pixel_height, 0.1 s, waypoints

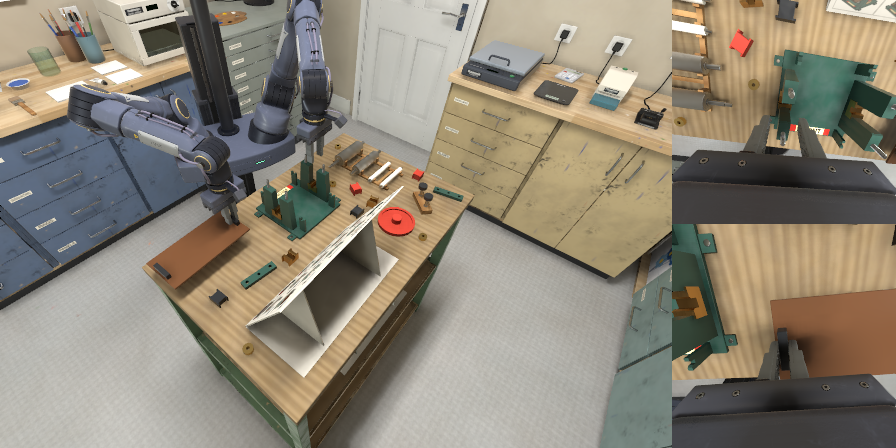R -279 700 649, 1 100 0, -60 1 -80, 12. L -43 611 841, 0 100 0, -58 0 -82, 37. Base. Camera 777, 3 74 67, 100 -4 0

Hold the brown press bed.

R213210105499478501488 L326144185500463500521 B500500500
